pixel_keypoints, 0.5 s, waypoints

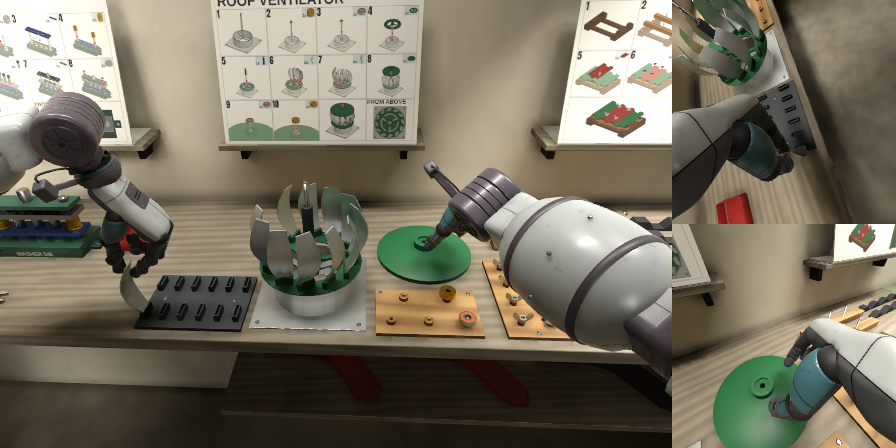R 220 20 879, -33 49 81, 75 -38 54, 38, tips 21 18 153, 22 98 154, 8 54 93. L -357 72 753, -42 74 53, -89 -23 -39, 0, tips 21 -45 153, 24 -71 155, 9 -54 93. Base. Camera 574, -3 -84 -55

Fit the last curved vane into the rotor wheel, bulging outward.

R643466500598523498617504502t501501500i500499500m500501499 L302453470t501491497i502510497m500500497 B500500500
